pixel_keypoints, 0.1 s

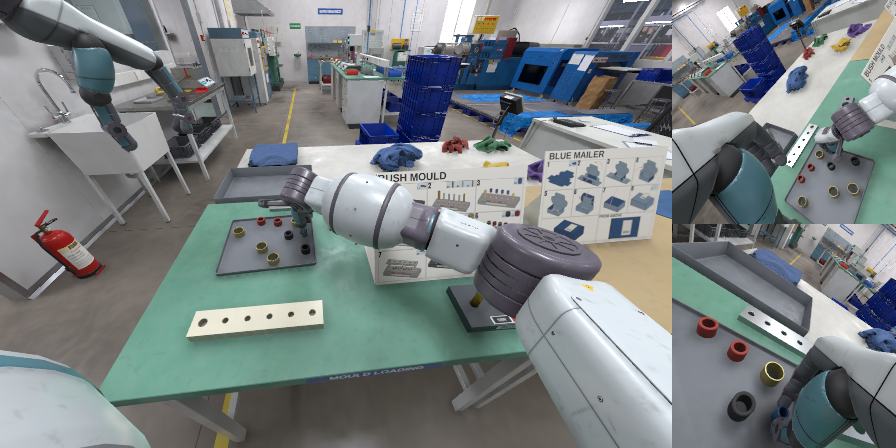R -106 17 761, 0 77 64, -3 -64 77, 2, tips 21 41 153, 25 74 154, 9 54 87. L -309 -161 385, 1 77 64, -43 58 -69, 75, tips 22 -10 153, 30 -106 155, 6 -105 154. Base. Head 26 39. Camera 1374, 0 -77 -64

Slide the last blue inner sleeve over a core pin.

R465460496468506502468503492t501510497i501490497m500500496 L276224500289373495347347504t500500500i500500500m500501500 B500500500
